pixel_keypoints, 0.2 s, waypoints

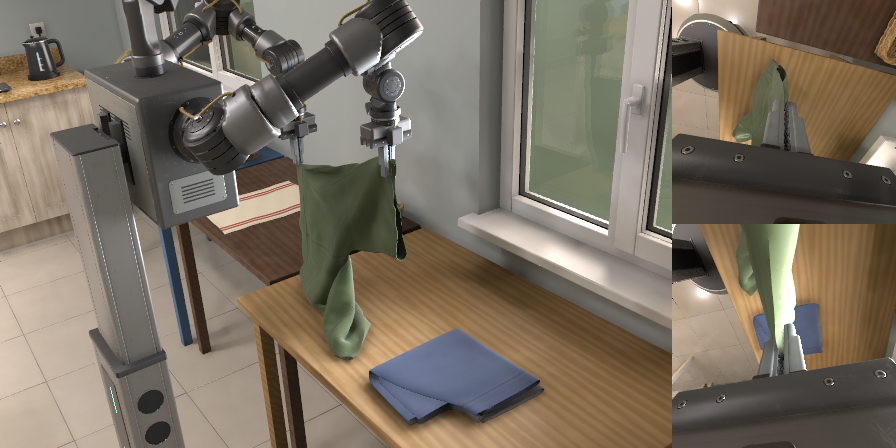R 120 -123 1702, 7 90 42, 83 -29 47, 3. L -105 -181 2036, 7 90 43, 84 -28 47, 3. Base. Camera 1836, -8 -90 -43

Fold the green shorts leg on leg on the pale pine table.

R546345498543422497554417499 L456339498462400498458402500 B467500500
